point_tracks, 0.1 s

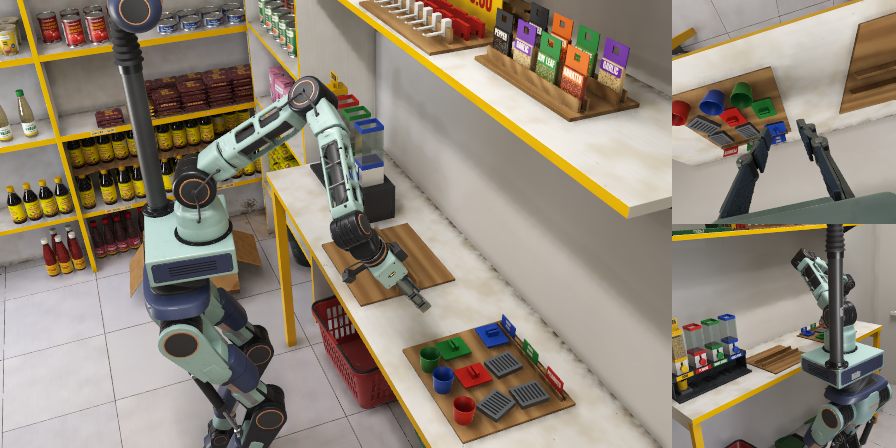R 186 167 1647, 56 55 62, -35 -52 78, 46. Base. Camera 1226, -3 -83 -56
0: (389.3, 268.7, 1.573)
1: (422.2, 304.2, 1.621)
2: (409.5, 286.9, 1.673)
base: (0.000, 0.000, 0.000)

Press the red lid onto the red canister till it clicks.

0: (405.5, 286.2, 1.553)
1: (438.8, 321.8, 1.600)
2: (425.7, 303.9, 1.652)
